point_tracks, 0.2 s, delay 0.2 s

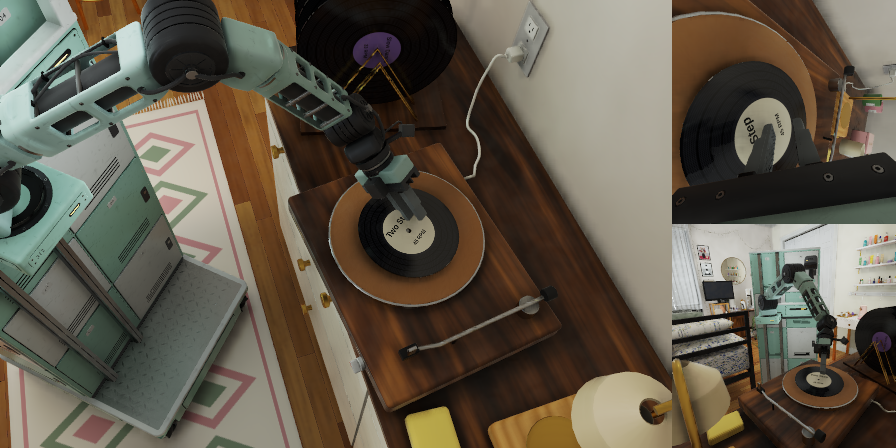R 147 -22 1113, 57 71 41, 58 0 -81, 24. Camera 1090, 2 -49 -87
0: (378.4, 164.1, 1.064)
1: (404.5, 211.8, 1.131)
2: (420.5, 211.5, 1.095)

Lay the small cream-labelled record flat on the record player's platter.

0: (403.3, 177.8, 1.067)
1: (428.0, 224.4, 1.135)
2: (444.7, 224.5, 1.099)
